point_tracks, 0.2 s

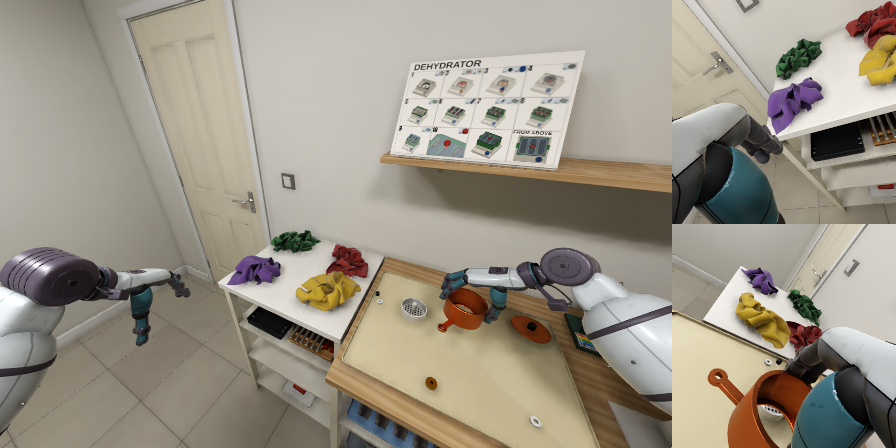R 383 237 652, -11 83 55, -75 -43 51, 98, tips 21 3 154, 34 123 155, 9 120 154. L -443 229 579, 0 88 47, -7 47 -88, 119, tips 21 14 152, 30 -130 154, 6 -130 154. Base. Camera 684, 0 -88 -47
0: (486.4, 275.3, 0.586)
1: (488.8, 317.4, 0.622)
2: (446.4, 292.3, 0.682)
3: (0.021, 0.003, 0.154)
4: (0.034, 0.123, 0.155)
5: (0.009, 0.120, 0.154)
10: (145.3, 275.5, 0.523)
11: (141.3, 335.9, 0.518)
12: (181.8, 291.5, 0.640)
13: (0.021, 0.014, 0.152)
14: (0.030, -0.130, 0.154)
15: (0.006, -0.130, 0.154)
base: (0.000, 0.000, 0.000)

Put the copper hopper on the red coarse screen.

0: (511.3, 273.1, 0.572)
1: (509.3, 315.4, 0.608)
2: (470.6, 291.0, 0.669)
3: (0.022, 0.030, 0.153)
4: (0.033, 0.112, 0.157)
5: (0.009, 0.108, 0.154)
10: (145.4, 275.5, 0.523)
11: (141.2, 335.9, 0.518)
12: (181.7, 291.6, 0.640)
